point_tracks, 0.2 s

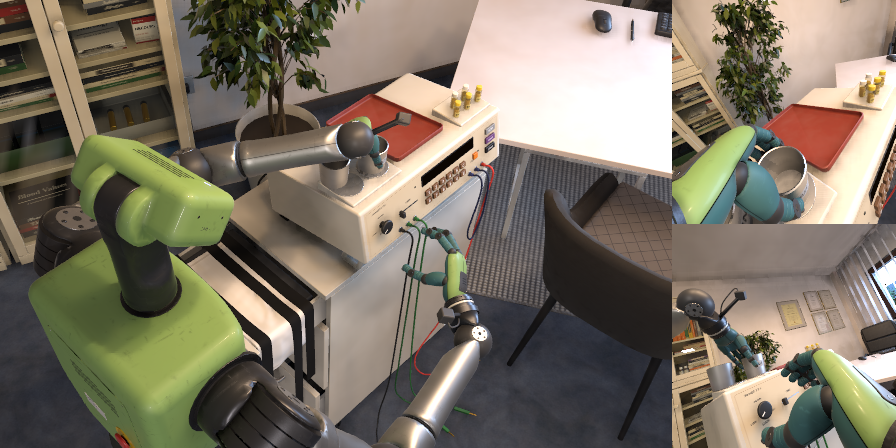R 170 56 1531, -70 -38 60, 48 -88 1, 70, tips 15 4 125, 21 89 126, 4 89 125, -12 90 122, -28 92 108. L 84 -160 1628, 32 46 83, 27 79 -54, 58, tips 15 -11 125, 21 -84 125, 4 -84 125, -12 -79 122, -28 -81 110. Camera 2125, 2 -67 -74
0: (463.8, 274.4, 1.459)
1: (406.7, 268.8, 1.531)
2: (427.6, 230.9, 1.532)
3: (0.015, 0.004, 0.125)
4: (0.021, 0.089, 0.126)
5: (0.004, 0.089, 0.125)
6: (-0.012, 0.090, 0.122)
7: (-0.028, 0.092, 0.108)
10: (356.9, 118.9, 1.528)
11: (378.3, 163.5, 1.607)
12: (367.7, 137.2, 1.649)
13: (0.015, -0.011, 0.125)
14: (0.021, -0.084, 0.125)
15: (0.004, -0.084, 0.125)
16: (-0.012, -0.079, 0.122)
17: (-0.028, -0.081, 0.110)

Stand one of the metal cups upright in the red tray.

0: (463.7, 274.4, 1.459)
1: (406.6, 268.9, 1.531)
2: (427.6, 230.8, 1.532)
3: (0.015, 0.005, 0.125)
5: (0.004, 0.090, 0.125)
10: (357.4, 109.2, 1.510)
11: (378.0, 152.1, 1.592)
12: (369.4, 131.0, 1.626)
13: (0.016, -0.024, 0.123)
14: (0.021, -0.074, 0.124)
15: (0.004, -0.078, 0.125)
16: (-0.012, -0.077, 0.122)
17: (-0.028, -0.079, 0.110)
